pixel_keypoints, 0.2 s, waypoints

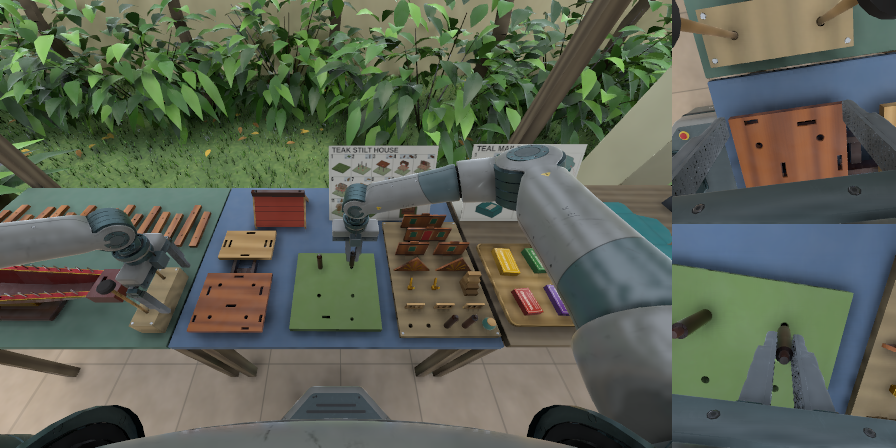R 54 109 811, 0 64 77, 100 0 0, 16. L -460 176 698, 0 64 77, 0 -77 64, 128. Base. Head 0 50. Camera 1549, 0 -64 -77

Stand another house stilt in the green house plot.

R517515503512547503518547503 L315558499 B500500500
